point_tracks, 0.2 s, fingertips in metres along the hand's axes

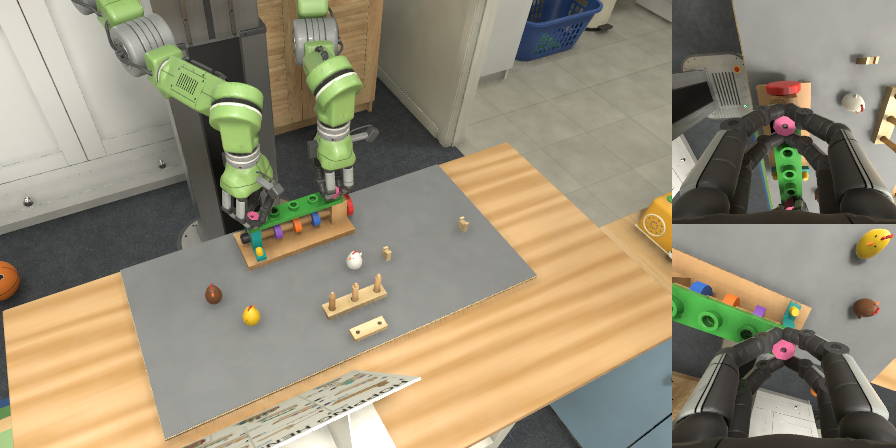R -163 -15 1019, -2 66 75, -65 56 -51, 0, tips 19 -8 146, 18 6 146, -18 7 146, -18 -6 146. L -7 -71 1074, -2 66 75, 35 71 -61, 0, tips 19 7 146, 18 -6 146, -18 -5 146, -18 7 146. Base. Camera 869, 2 -66 -75
0: (244.4, 169.7, 0.929)
1: (254.7, 212.3, 1.024)
2: (247.2, 218.0, 1.014)
3 thumb: (0.019, -0.008, 0.146)
4 index: (0.018, 0.006, 0.146)
5 middle: (-0.018, 0.007, 0.146)
6 ring: (-0.018, -0.006, 0.146)
10: (332.3, 143.0, 0.984)
11: (333.2, 191.7, 1.068)
12: (329.8, 185.1, 1.080)
13 thumb: (0.019, 0.007, 0.146)
14 index: (0.018, -0.006, 0.146)
15 middle: (-0.018, -0.005, 0.146)
16 ring: (-0.018, 0.007, 0.146)
base: (0.000, 0.000, 0.000)

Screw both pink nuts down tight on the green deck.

0: (244.4, 169.5, 0.928)
1: (256.3, 210.9, 1.026)
2: (245.6, 219.0, 1.011)
3 thumb: (0.019, -0.014, 0.147)
4 index: (0.018, 0.013, 0.147)
5 middle: (-0.018, 0.013, 0.147)
6 ring: (-0.018, -0.012, 0.147)
10: (332.2, 142.7, 0.984)
11: (334.0, 193.2, 1.064)
12: (328.9, 183.2, 1.083)
13 thumb: (0.019, 0.016, 0.146)
14 index: (0.018, -0.016, 0.146)
15 middle: (-0.018, -0.015, 0.146)
16 ring: (-0.018, 0.015, 0.146)
